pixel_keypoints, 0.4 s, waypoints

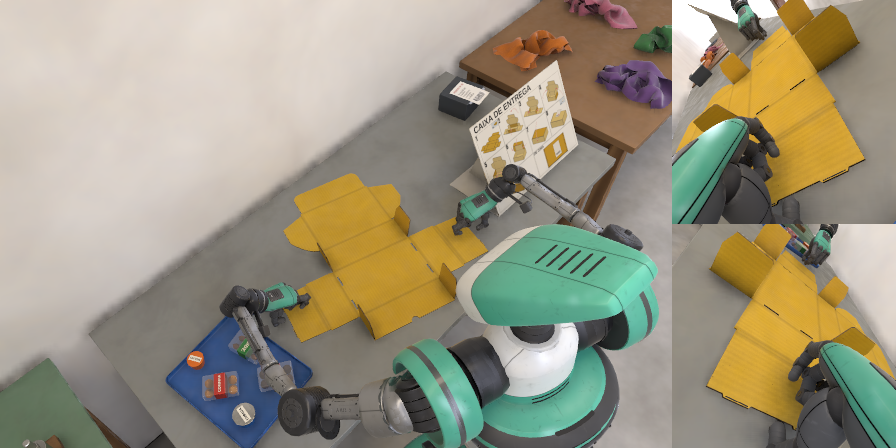R 391 25 1693, -6 66 75, -93 23 -28, 30, tips 16 16 107, 16 78 108, 6 44 74, -10 40 66, -21 39 59. L -116 247 1564, 19 54 82, -82 54 -17, 30, tips 16 -16 107, 16 -78 107, 6 -43 74, -10 -40 66, -22 -39 60. Base. Camera 1378, -7 -62 -78

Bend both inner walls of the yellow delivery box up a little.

R640472506637511505624516506t501500500i500500500m500500500r500500500l500500500 L445608504447646503465628504t500500500i500499501m501500499r500500500l500500500
